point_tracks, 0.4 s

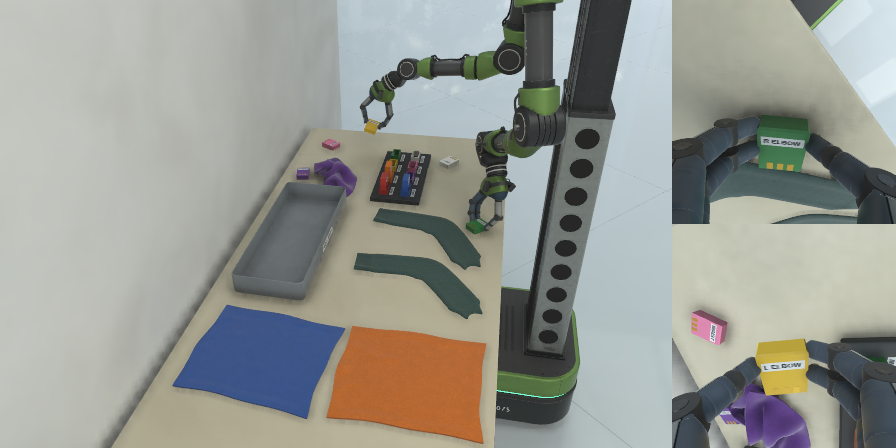R 137 -369 2290, -23 82 52, 93 33 -12, 37, tips 0 -28 145, 12 26 146, -12 26 146. L 436 -6 1893, -24 88 41, 47 47 -75, 36, tips 0 26 144, 12 -28 146, -12 -28 146. Base. Camera 1080, -4 -83 -55
0: (381.7, 90.1, 2.228)
1: (365.6, 118.6, 2.294)
2: (380.3, 123.5, 2.287)
3: (0.000, -0.028, 0.145)
4: (0.012, 0.026, 0.146)
5: (-0.012, 0.026, 0.146)
10: (494.6, 184.5, 1.844)
11: (487.0, 225.4, 1.872)
12: (475.0, 216.5, 1.914)
13: (0.000, 0.026, 0.144)
14: (0.012, -0.028, 0.146)
15: (-0.012, -0.028, 0.146)
base: (0.000, 0.000, 0.000)

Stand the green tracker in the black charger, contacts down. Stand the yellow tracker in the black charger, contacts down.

0: (389.5, 93.9, 2.173)
1: (371.7, 119.7, 2.250)
2: (382.7, 123.4, 2.255)
3: (0.000, -0.018, 0.143)
4: (0.012, 0.016, 0.144)
5: (-0.012, 0.017, 0.144)
10: (494.5, 184.8, 1.844)
11: (485.4, 224.5, 1.878)
12: (476.5, 217.9, 1.909)
13: (0.000, 0.011, 0.139)
14: (0.012, -0.013, 0.143)
15: (-0.012, -0.014, 0.142)
